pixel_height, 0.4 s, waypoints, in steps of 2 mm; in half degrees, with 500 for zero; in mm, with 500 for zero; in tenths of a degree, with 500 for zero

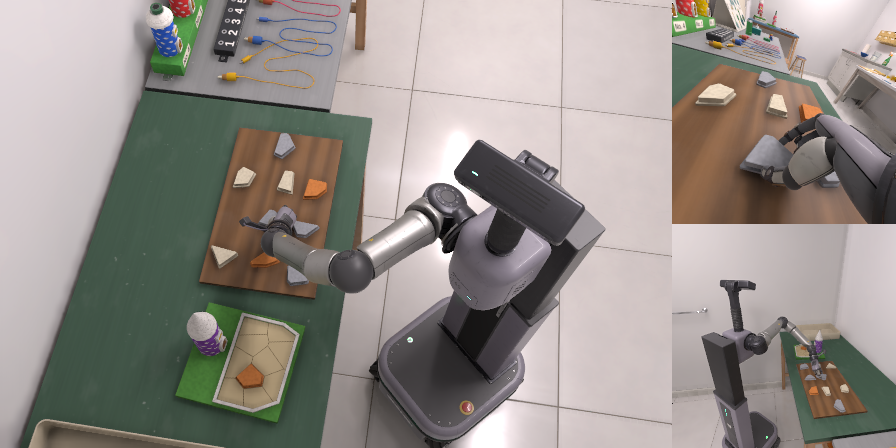R -185 1665 856, -40 87 30, 60 0 80, 22, tips 13 15 104, 13 62 105, 5 38 53, -8 35 47. Base. Camera 2614, -1 89 45, 100 1 0

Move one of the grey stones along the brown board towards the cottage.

R273220471500500500485t500509499i501492499m500500500r500500500 B500500500
